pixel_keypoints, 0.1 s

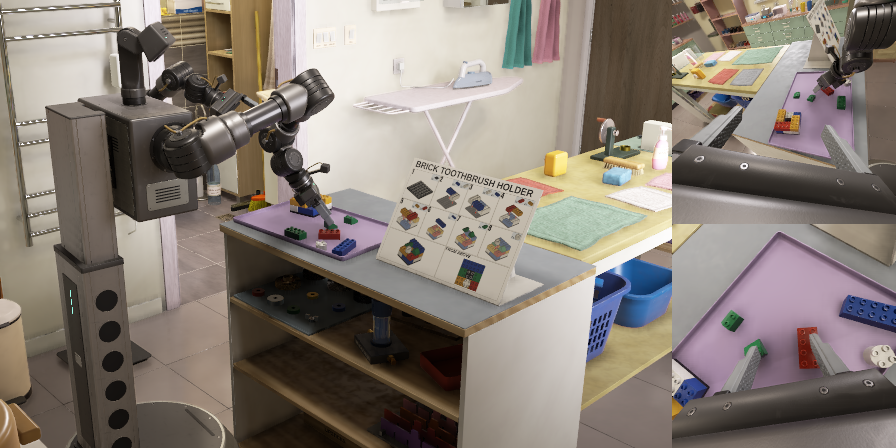R -24 -22 2489, 57 75 33, 10 33 -94, 69. L -271 -328 2657, 84 52 -14, -49 65 -58, 110. Base. Camera 870, 0 -94 -33

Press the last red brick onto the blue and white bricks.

R472446493496486490495502490 L383317500 B500500500
